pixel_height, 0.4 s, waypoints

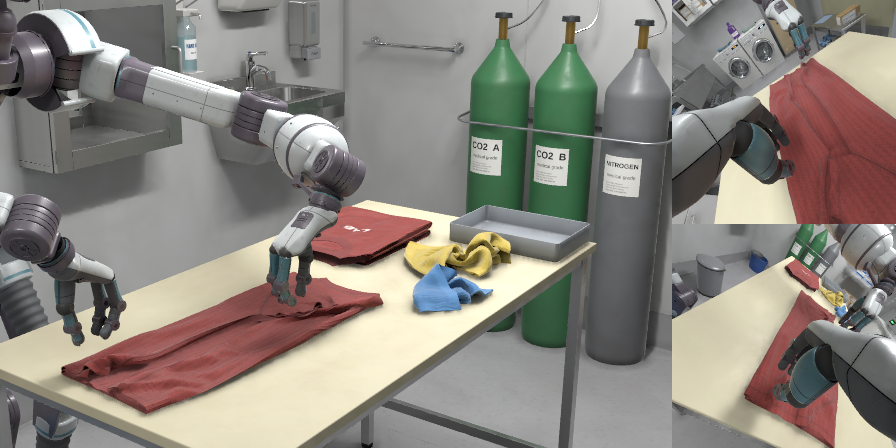R -439 678 1572, 0 100 -1, 59 1 81, 26, tips 22 35 153, 30 81 154, 6 81 154. L -83 670 1743, -1 100 3, 58 -1 81, 27, tips 22 -35 153, 30 -82 154, 6 -82 154. Base. Camera 764, 0 29 96, 100 0 0

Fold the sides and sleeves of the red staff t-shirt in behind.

R087335075500499501501t500500500i500499500m500500500 L231307106498502498501t500500500i500500500m500500500
